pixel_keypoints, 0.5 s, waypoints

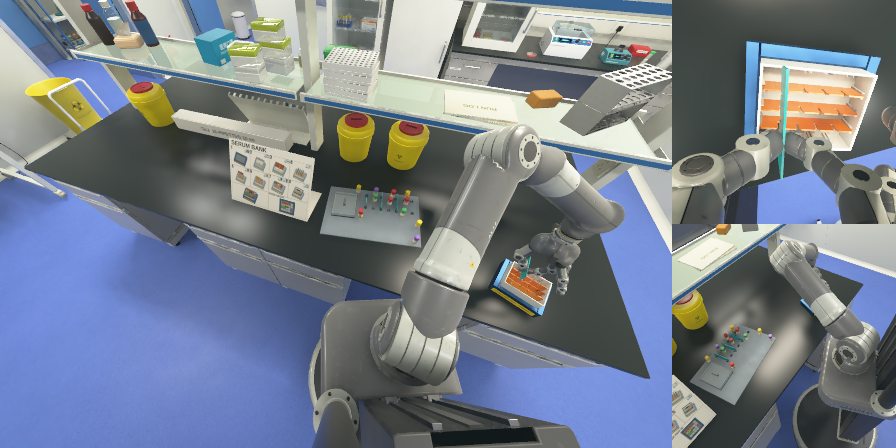R 683 159 795, 3 66 75, 79 44 -43, 0, tips 0 -12 175, 30 94 176, 0 8 178, -30 100 175. Base. Camera 891, 0 -56 -83

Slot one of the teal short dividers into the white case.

R728557484700582485706587485t500512495i500500500m500480490r500500500 B500500500
